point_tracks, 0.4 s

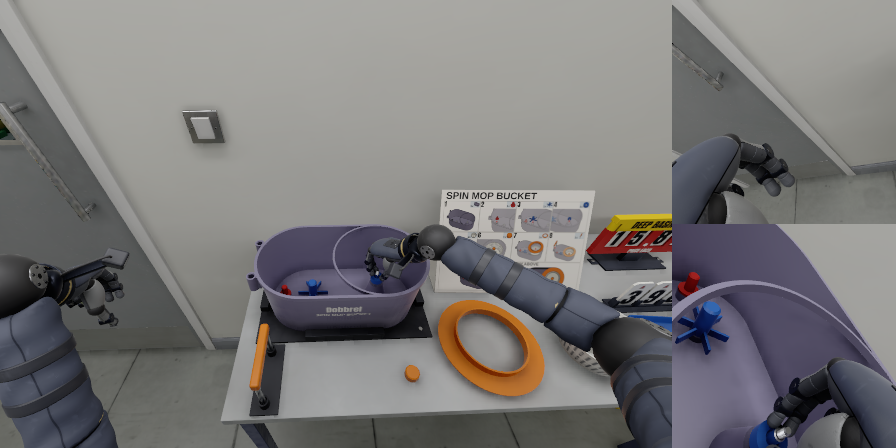R 112 131 730, -4 73 68, -67 -52 53, 12, tips 14 33 125, 24 60 125, 6 61 125, -10 40 66, -21 39 60. L -420 156 515, 1 76 65, 49 56 -67, 47, tips 15 -16 124, 24 -78 125, 6 -78 125, -10 -40 66, -21 -38 59. Base. Camera 675, 0 -76 -65
0: (384.3, 241.4, 0.648)
1: (381.7, 276.1, 0.722)
2: (372.6, 268.7, 0.738)
3: (0.014, 0.033, 0.125)
4: (0.024, 0.060, 0.125)
5: (0.006, 0.061, 0.125)
6: (-0.010, 0.040, 0.066)
7: (-0.021, 0.039, 0.060)
10: (71.3, 263.1, 0.438)
11: (110.3, 320.0, 0.493)
12: (112.4, 292.7, 0.538)
13: (0.015, -0.016, 0.124)
14: (0.024, -0.078, 0.125)
15: (0.006, -0.078, 0.125)
16: (-0.010, -0.040, 0.066)
17: (-0.021, -0.038, 0.059)
base: (0.000, 0.000, 0.000)

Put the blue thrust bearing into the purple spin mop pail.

0: (383.9, 247.7, 0.663)
1: (383.8, 283.2, 0.730)
2: (371.4, 273.1, 0.754)
3: (0.014, 0.026, 0.126)
4: (0.024, 0.065, 0.127)
5: (0.006, 0.063, 0.128)
6: (-0.010, 0.040, 0.065)
10: (73.5, 261.9, 0.441)
11: (111.8, 318.9, 0.496)
12: (113.7, 291.7, 0.541)
14: (0.024, -0.079, 0.125)
17: (-0.021, -0.039, 0.059)
